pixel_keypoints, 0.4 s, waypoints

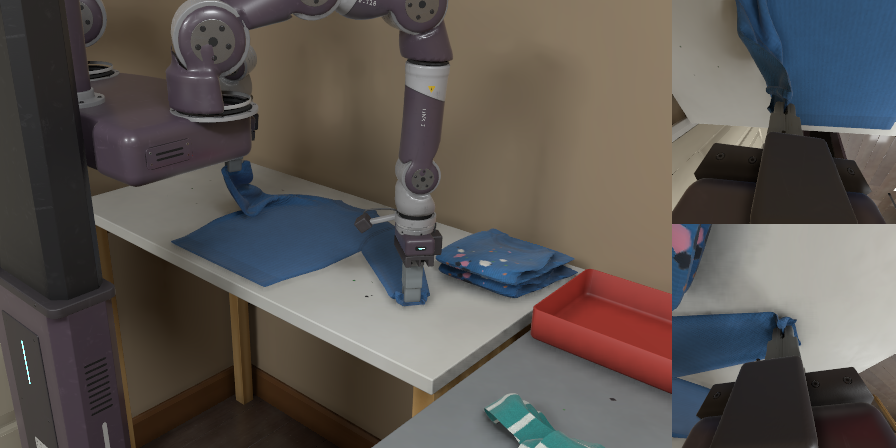R 133 122 1292, -1 93 38, 13 38 -92, 4. L -213 -124 1521, -10 84 53, 50 51 -70, 4. Base. Camera 624, 0 -92 -38

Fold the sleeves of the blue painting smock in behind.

R577509500572597502576608498 L416369476416450481413439485 B500500500
